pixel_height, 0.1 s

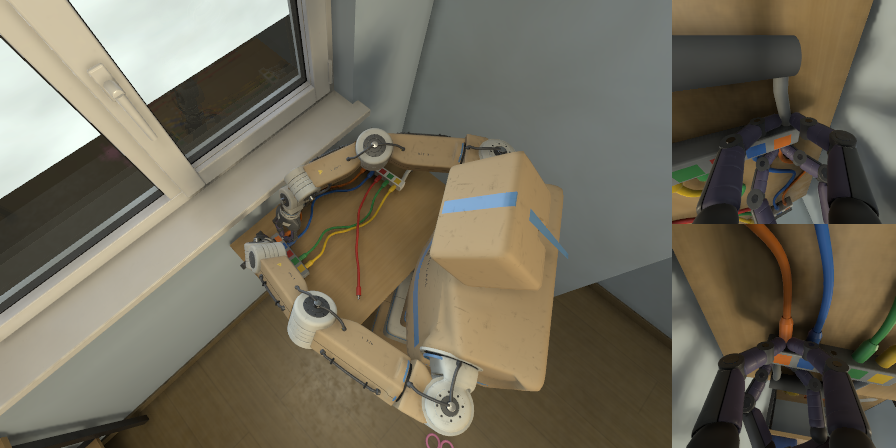R -197 1032 406, -28 95 -13, 71 12 -69, 1, tips 0 -6 144, 0 11 146. L -236 1039 378, -6 89 45, -64 -38 66, 7, tips 0 14 145, 0 -10 144. Base. Camera 1061, -2 92 40, 100 2 0

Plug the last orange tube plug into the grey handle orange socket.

R282234027500500501499t500500501i500495498 L272242022500501499493t500488495i500514494 B500500500
